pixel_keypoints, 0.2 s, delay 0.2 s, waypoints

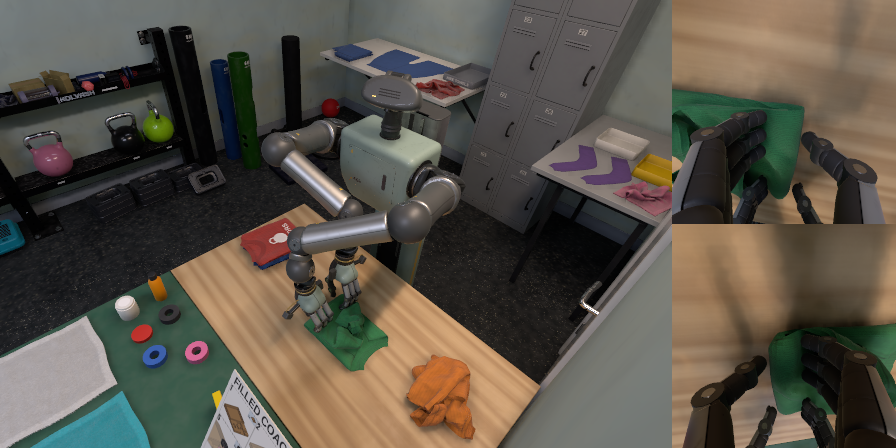R 13 238 1227, -8 87 49, 72 39 -58, 39, tips 0 -29 145, 23 28 146, 0 28 147, -23 28 146. L -65 287 1164, 12 73 67, -71 -41 58, 40, tips 0 29 144, 23 -28 146, 0 -28 147, -23 -28 146. Base. Camera 1824, 3 -75 -66

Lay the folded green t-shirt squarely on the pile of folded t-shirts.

R506563500495600502511616498t500500501i500500500m500501500 L471603500472631498484645502t500500500i500499500m500500500r500500500 B500500500
